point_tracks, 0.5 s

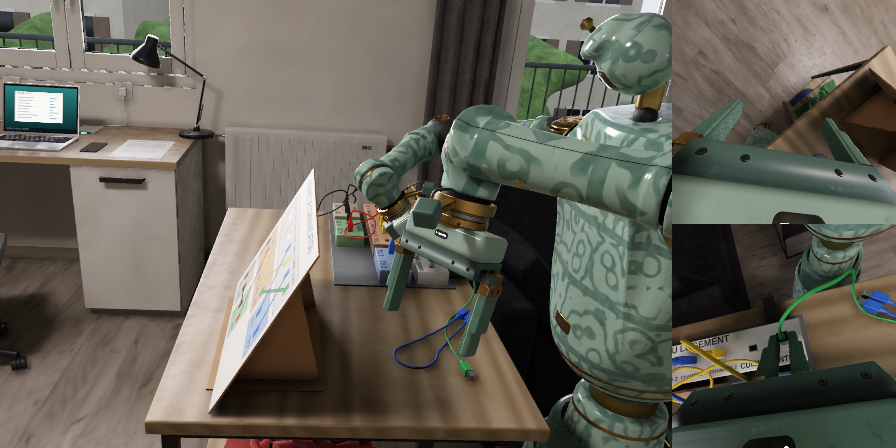R 207 64 1292, 59 74 31, 3 36 -93, 14. L 108 114 682, -25 95 19, -62 -31 73, 110. Base. Camera 582, 6 -93 -36
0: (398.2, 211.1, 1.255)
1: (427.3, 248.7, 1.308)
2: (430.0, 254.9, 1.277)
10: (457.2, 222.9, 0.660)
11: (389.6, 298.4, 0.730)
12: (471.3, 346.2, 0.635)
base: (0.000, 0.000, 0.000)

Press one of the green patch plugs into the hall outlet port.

0: (398.3, 215.2, 1.259)
1: (427.8, 253.8, 1.305)
2: (429.5, 257.6, 1.287)
10: (457.1, 222.9, 0.660)
11: (389.5, 298.3, 0.730)
12: (471.3, 346.2, 0.635)
